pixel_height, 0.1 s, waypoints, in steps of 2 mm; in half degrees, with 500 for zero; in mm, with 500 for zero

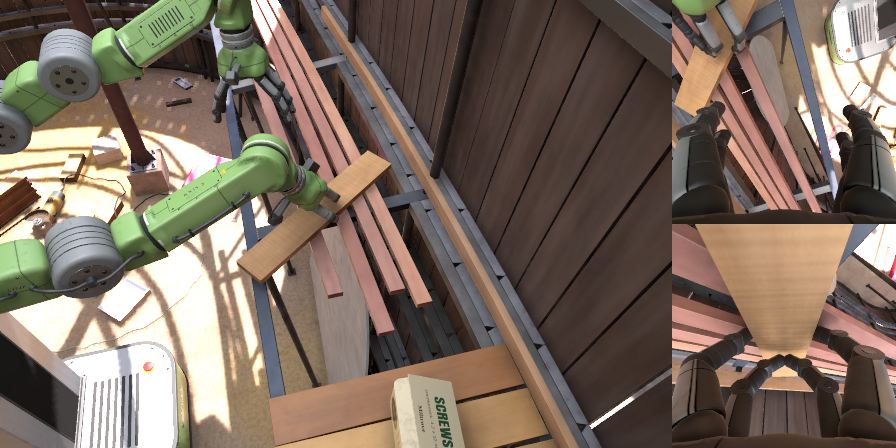R -25 758 666, 36 84 41, -75 0 66, 65, tips 18 -42 147, 18 39 146, -18 6 146, -18 -6 147. L -168 629 794, 7 99 -9, -99 8 11, 126, tips 18 74 147, 18 -74 147, -18 -74 147, -18 74 147. Camera 1786, 0 78 62, 100 0 0

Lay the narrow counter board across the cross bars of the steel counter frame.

R323199514500500500482t500531492i500457486m500466475r500534475 L253111579500501500500
